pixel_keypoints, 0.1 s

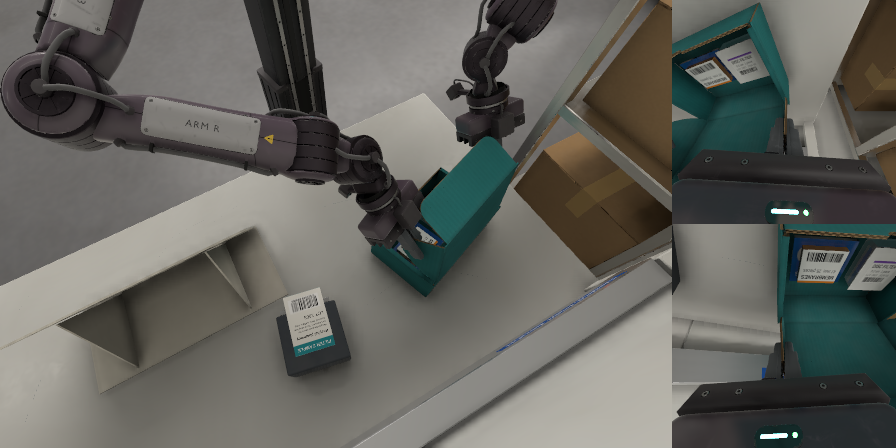R 146 46 597, 57 67 48, 58 -74 34, 2. L 311 -112 666, 31 80 52, 91 -41 9, 2. Base. Camera 734, -6 -44 -90

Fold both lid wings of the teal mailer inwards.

R564463514588548501596538495 L645343486659423490653431487 B500500500
